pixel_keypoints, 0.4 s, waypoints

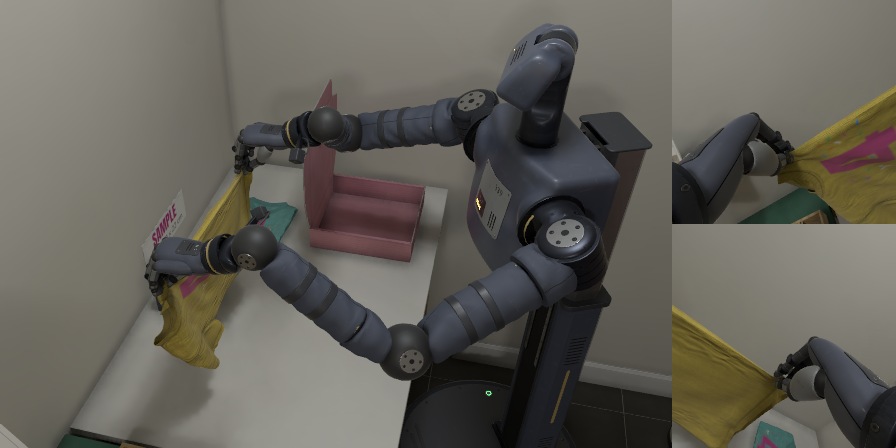R -198 -119 1502, -43 62 66, -86 -49 -10, 0, tips 15 42 124, 22 53 127, 2 50 125, -13 47 122, -28 49 109. L -297 98 1235, -42 62 66, 87 49 10, 0, tips 16 -43 124, 23 -53 127, 6 -50 126, -13 -47 121, -27 -49 109. Base. Camera 1264, 0 -77 -63

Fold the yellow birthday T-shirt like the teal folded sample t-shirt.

R423358500407419501397409501t506540475i496474487m503490494r500501499l500500500 L334520504320583505310574505t505460476i495527487m499513493r500499500l500499500 B500500500
